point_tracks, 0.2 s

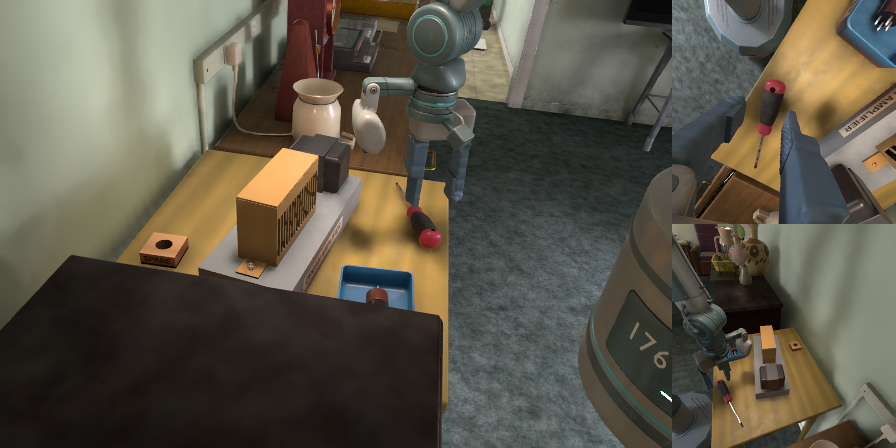R 125 -44 864, -6 83 56, -98 4 -18, 47. Base. Camera 519, 7 -83 -56
0: (428.2, 121.8, 0.797)
1: (436.8, 193.4, 0.870)
2: (395.0, 195.0, 0.859)
base: (0.000, 0.000, 0.000)

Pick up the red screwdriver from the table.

0: (427.8, 125.4, 0.801)
1: (436.4, 196.4, 0.874)
2: (394.7, 197.9, 0.862)
